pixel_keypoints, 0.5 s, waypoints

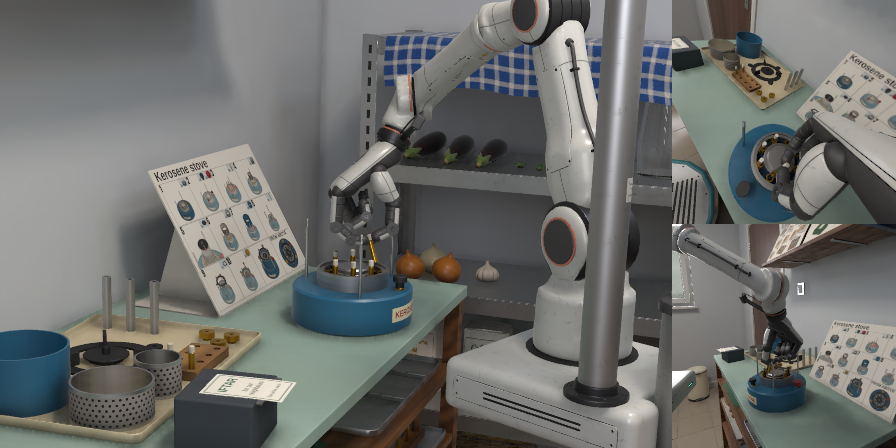R 64 41 2027, 19 98 0, -98 19 -4, 0, tips 25 53 154, 26 78 156, 10 64 89, -14 61 80, -31 60 73. Base. Camera 607, 2 -98 -21

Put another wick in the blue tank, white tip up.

R523444502542537502529541502t501506497i501495498m500500500r500500500l501499500 B500500500
